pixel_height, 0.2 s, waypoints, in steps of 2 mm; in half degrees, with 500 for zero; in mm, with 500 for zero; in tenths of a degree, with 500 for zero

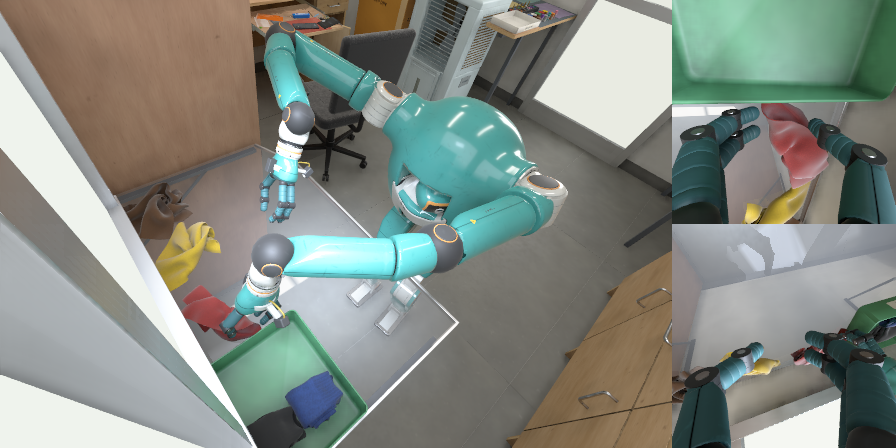R -89 626 522, -24 83 -50, 59 -28 -75, 45, tips 0 -32 145, 12 31 146, -12 31 146. L -107 686 257, -25 96 -14, -71 -28 -64, 54, tips 0 36 145, 12 -35 146, -12 -34 146. Base. Camera 1574, 9 78 62, 99 -12 0

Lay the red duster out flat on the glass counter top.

R272208475499498501500t500500500i500500500m500500500 L246324439500500500501t500500500i500500500m500500500 B500500500
